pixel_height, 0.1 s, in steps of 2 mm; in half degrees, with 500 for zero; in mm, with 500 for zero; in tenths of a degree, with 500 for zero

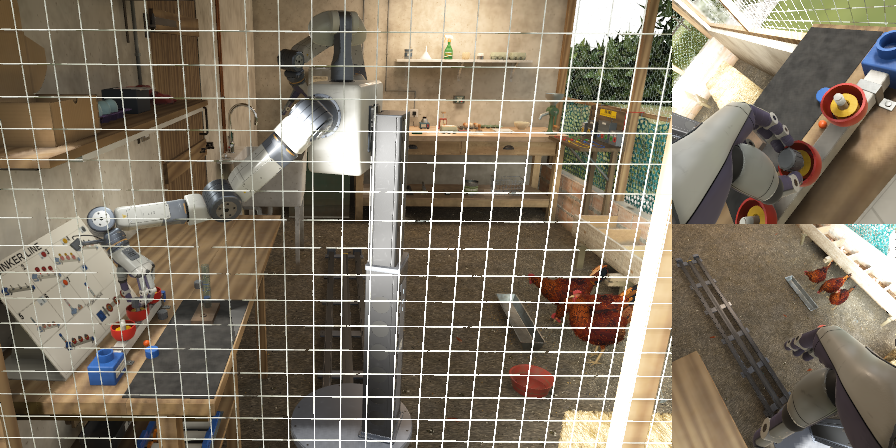R -141 221 2012, -34 92 19, 82 18 55, 96, tips 15 -12 123, 21 106 124, 4 106 125, -13 107 122, -28 104 102. L -520 621 1272, 0 100 0, -92 0 39, 31, tips 15 -23 124, 24 -70 125, 7 -70 126, -10 -40 66, -21 -39 60. Base. Camera 1571, 0 31 95, 100 -1 0

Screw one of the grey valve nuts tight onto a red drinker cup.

R297113675 L136298475500500500491t500497500i500505500m500506500l500500500 B500500500
